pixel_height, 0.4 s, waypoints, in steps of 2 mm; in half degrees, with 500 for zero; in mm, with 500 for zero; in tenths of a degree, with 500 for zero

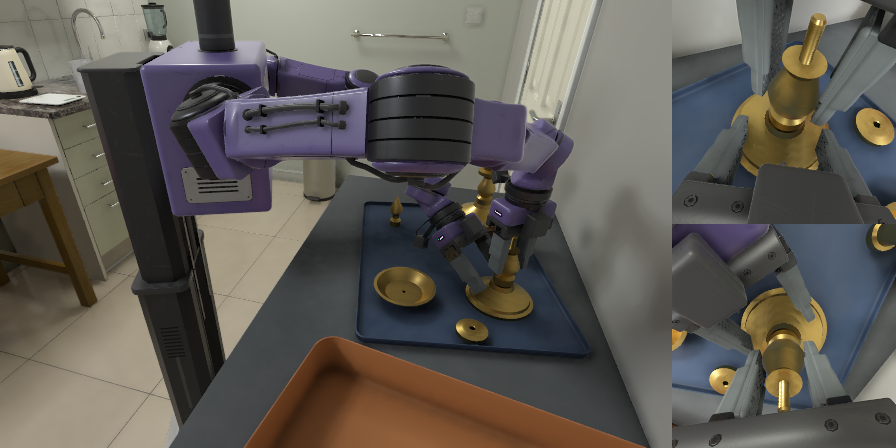R 311 412 579, 0 100 -1, 95 0 31, 41. L 295 461 599, 51 58 -63, -78 0 -63, 72. Base. Camera 1351, 0 50 87, 100 -1 0

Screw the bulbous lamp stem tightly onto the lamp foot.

R507261469500500500510 L489278443501500501499 B500500501
